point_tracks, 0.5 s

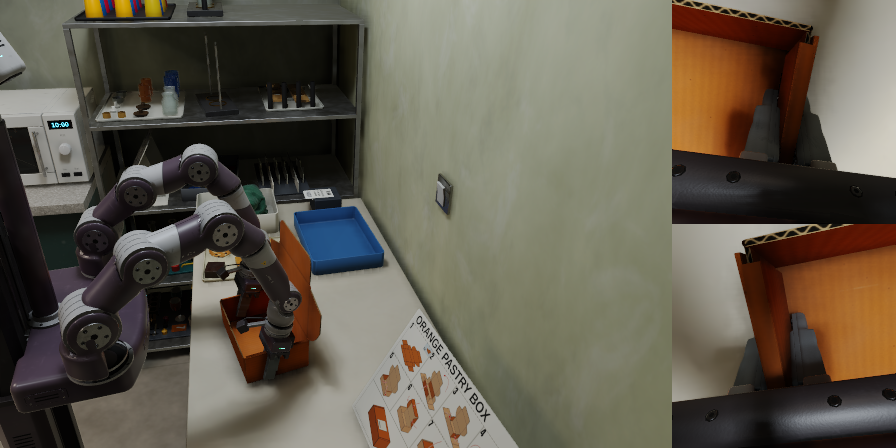R -174 375 1357, -23 90 36, -41 -43 81, 16. L -278 250 1549, -29 89 36, -40 -46 79, 14. Base. Camera 1803, 2 -88 -48
0: (275.9, 331.1, 1.314)
1: (269.0, 374.7, 1.343)
2: (264.6, 365.4, 1.372)
10: (248.7, 274.0, 1.505)
11: (237.8, 305.8, 1.562)
12: (240.8, 312.5, 1.536)
base: (0.000, 0.000, 0.000)

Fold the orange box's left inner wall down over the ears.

0: (276.3, 334.3, 1.318)
1: (267.4, 377.9, 1.345)
2: (263.1, 368.5, 1.374)
10: (247.7, 280.2, 1.513)
11: (236.7, 311.6, 1.569)
12: (239.5, 318.1, 1.544)
